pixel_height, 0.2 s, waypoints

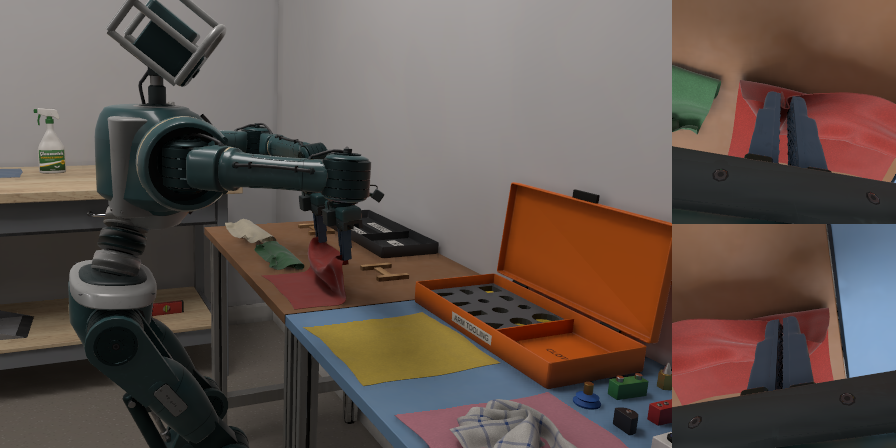R 36 419 1502, 10 99 6, 37 2 -93, 2. L -25 418 1655, 12 99 4, 38 0 -93, 8. Base. Camera 526, 1 23 97, 100 -3 0

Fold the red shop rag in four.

R334256103500500500498 L311238104500500500496 B500500500
